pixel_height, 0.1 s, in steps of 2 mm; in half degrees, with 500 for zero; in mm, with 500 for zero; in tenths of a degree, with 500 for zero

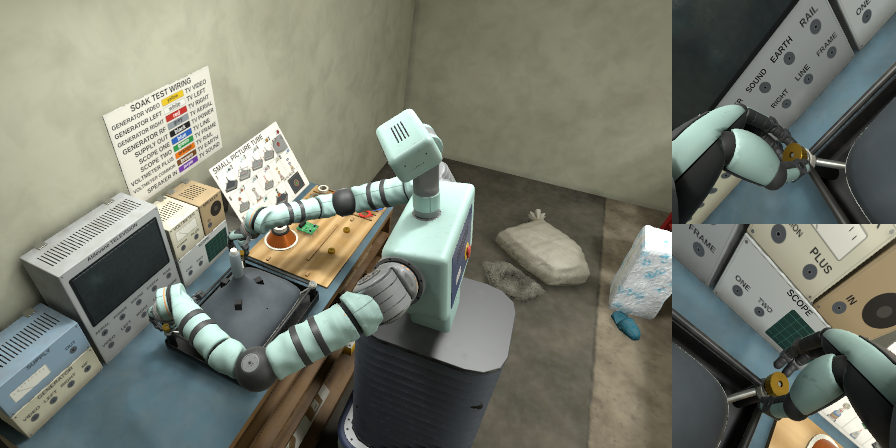R -309 992 1066, 0 100 0, -85 0 53, 33, tips 12 16 105, 20 62 105, 5 62 106. L -463 993 766, 1 100 0, 87 -1 -49, 14, tips 21 -25 104, 21 -55 106, 4 -48 104. Base. Camera 1868, 0 63 78, 100 0 0

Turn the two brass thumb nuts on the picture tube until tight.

R239252438500500500501t500500500i500500501m500500500 L165326438500534500486t492474488i497516494m501507496 B500500500
